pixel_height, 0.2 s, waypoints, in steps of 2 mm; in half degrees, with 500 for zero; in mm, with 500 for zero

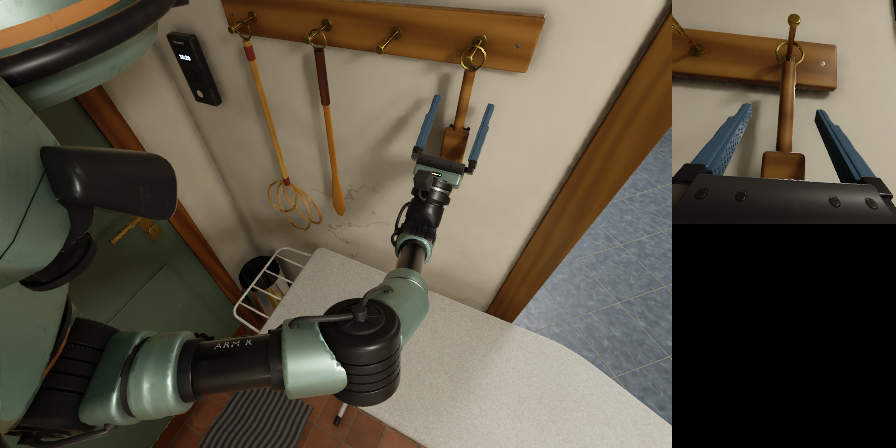R 191 336 524, 37 -62 69, 88 -1 -48, 80. Camera 1788, -7 77 63, 100 9 0

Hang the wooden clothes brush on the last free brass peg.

R461106726
